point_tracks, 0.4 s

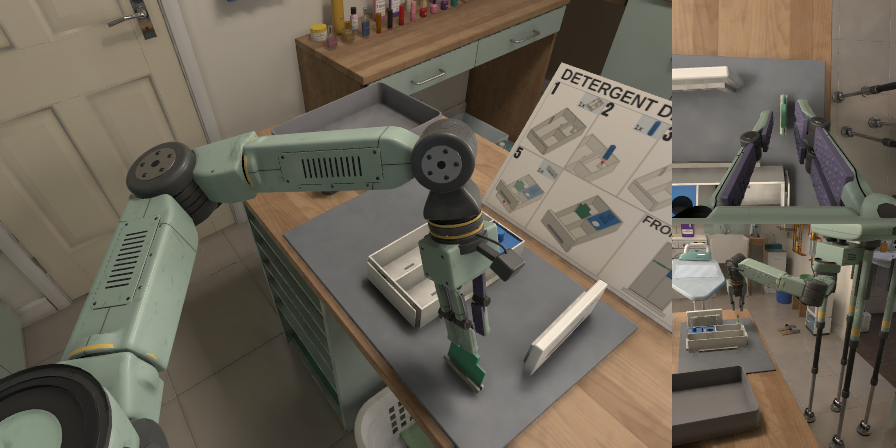R 182 141 565, 24 89 38, -83 40 -39, 24. Camera 1429, -8 -71 -70
0: (458.6, 250.3, 0.519)
1: (481.6, 319.4, 0.573)
2: (458.7, 335.6, 0.556)

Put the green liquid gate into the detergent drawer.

0: (457.4, 267.4, 0.535)
1: (480.5, 333.0, 0.590)
2: (457.8, 349.0, 0.573)
